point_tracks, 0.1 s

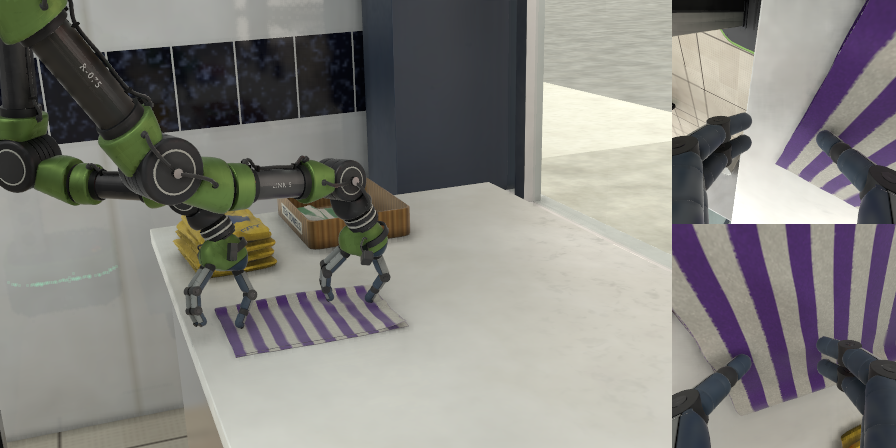R 26 129 1607, -21 89 41, -97 -13 -22, 61, tips 0 -40 146, 12 38 147, -12 38 146. L -207 168 1523, -4 99 -13, 84 11 53, 60, tips 0 39 146, 12 -38 147, -12 -38 147. Base. Camera 644, -5 -95 -30
0: (363.1, 235.3, 1.558)
1: (369.4, 293.8, 1.616)
2: (327.9, 289.1, 1.598)
3: (0.000, -0.040, 0.146)
4: (0.012, 0.038, 0.147)
5: (-0.012, 0.038, 0.146)
10: (223.0, 250.3, 1.539)
11: (239.2, 318.4, 1.544)
12: (198.1, 316.2, 1.502)
13: (0.000, 0.039, 0.146)
14: (0.012, -0.038, 0.147)
15: (-0.012, -0.038, 0.147)
base: (0.000, 0.000, 0.000)

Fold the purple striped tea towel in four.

0: (357.9, 228.1, 1.535)
1: (368.0, 287.4, 1.592)
2: (326.0, 285.5, 1.573)
3: (0.000, -0.039, 0.145)
10: (232.1, 237.0, 1.544)
11: (250.7, 303.7, 1.557)
12: (208.7, 303.6, 1.516)
13: (0.000, 0.041, 0.146)
14: (0.012, -0.039, 0.146)
15: (-0.012, -0.039, 0.146)
